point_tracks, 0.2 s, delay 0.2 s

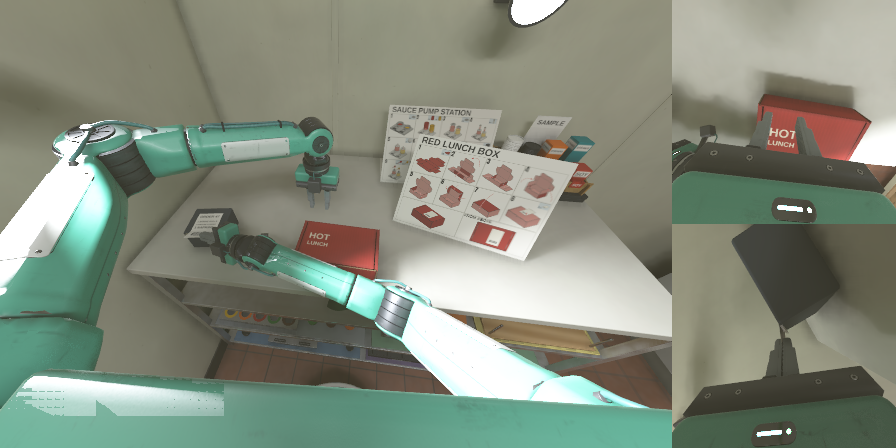R -385 37 659, -91 -18 37, 0 89 45, 0. L -49 -60 673, 0 68 73, 98 13 -12, 35. Base. Head 3 47. Camera 599, 0 -67 -74
0: (234.6, 244.4, 0.615)
1: (203.4, 232.5, 0.655)
2: (205.3, 238.5, 0.664)
10: (316.1, 168.7, 0.584)
11: (327.7, 204.0, 0.669)
12: (309.9, 201.9, 0.676)
base: (0.000, 0.000, 0.000)
head: (0.054, 0.826)

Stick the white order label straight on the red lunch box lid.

0: (233.6, 241.8, 0.608)
1: (202.2, 230.0, 0.649)
2: (204.0, 236.0, 0.658)
10: (316.2, 168.7, 0.584)
11: (327.7, 203.9, 0.669)
12: (309.9, 201.9, 0.676)
